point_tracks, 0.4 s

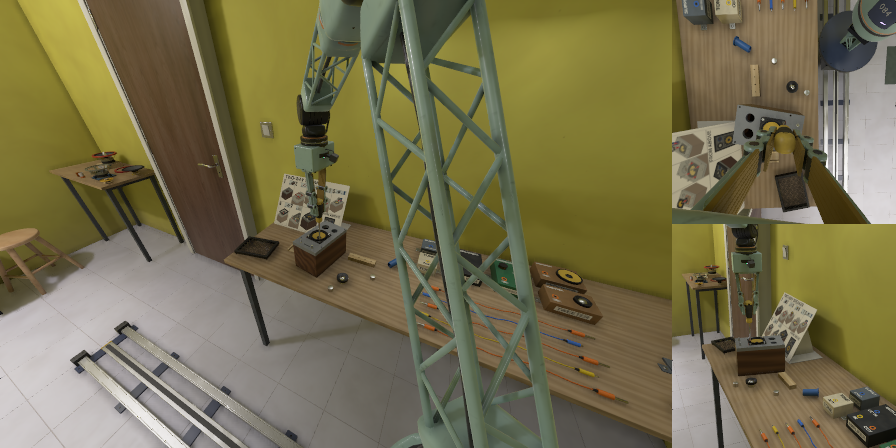R -70 -63 865, 0 84 54, -58 44 -69, 31. Base. Head -24 32. Camera 722, 0 -84 -54
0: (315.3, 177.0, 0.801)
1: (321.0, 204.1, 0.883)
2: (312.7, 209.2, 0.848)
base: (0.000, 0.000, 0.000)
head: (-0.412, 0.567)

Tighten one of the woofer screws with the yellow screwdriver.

0: (315.3, 177.7, 0.803)
1: (321.5, 205.7, 0.878)
2: (312.2, 208.7, 0.858)
